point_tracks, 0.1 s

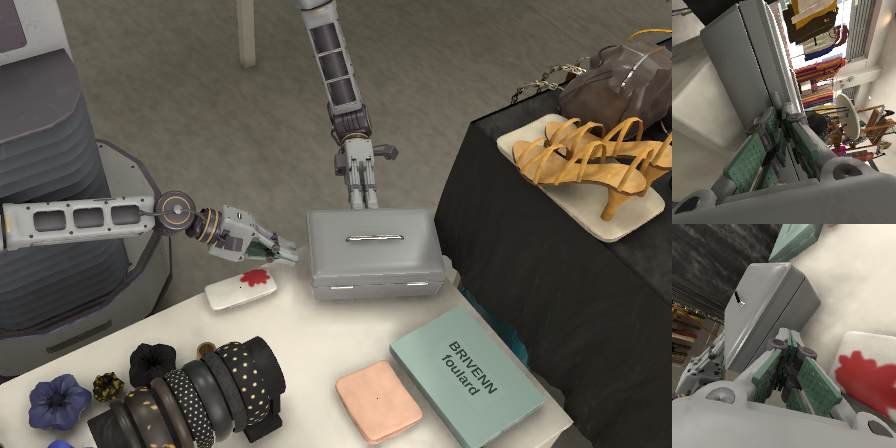R -92 54 1324, 87 31 39, -47 79 40, 0. L 56 -35 1389, 8 81 -59, 6 -59 -80, 8. Camera 1096, 6 -64 -76
0: (228.1, 232.0, 1.277)
1: (288.8, 247.3, 1.320)
2: (284.2, 255.4, 1.328)
10: (356.9, 160.3, 1.460)
11: (363.7, 201.3, 1.378)
12: (362.4, 209.8, 1.400)

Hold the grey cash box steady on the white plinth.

0: (227.9, 232.1, 1.276)
1: (288.6, 247.4, 1.319)
2: (284.0, 255.5, 1.327)
10: (350.7, 161.1, 1.455)
11: (360.1, 203.5, 1.378)
12: (359.1, 209.6, 1.394)
